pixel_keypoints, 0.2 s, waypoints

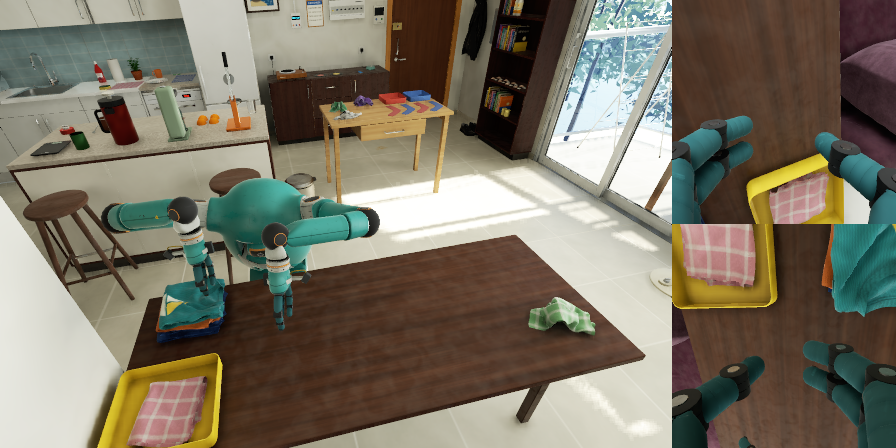R -370 177 984, 11 91 40, -19 -38 91, 30, tips 0 -24 145, 12 23 146, -12 23 146. L -145 257 939, 4 96 27, -2 27 -96, 49, tips 0 34 145, 12 -33 146, -12 -33 147. Base. Camera 959, -5 -82 -58

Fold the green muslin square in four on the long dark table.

R360536500370598500372584500t500500500i500500500m500501500 L443578500444650496449628504t500500500i500499500m500499500 B487531538
